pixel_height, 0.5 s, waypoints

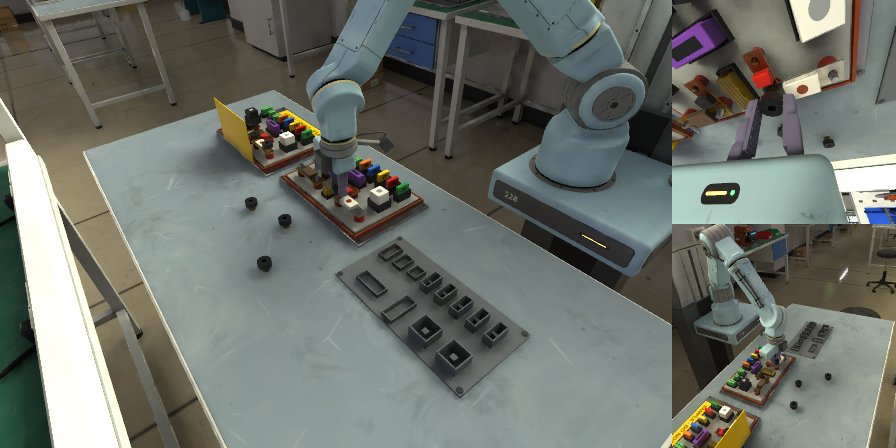R -18 467 651, 0 100 0, 44 0 -90, 25. Base. Camera 533, -4 65 76, 100 6 0

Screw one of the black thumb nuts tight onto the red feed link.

R334188066500630500476 B500500500
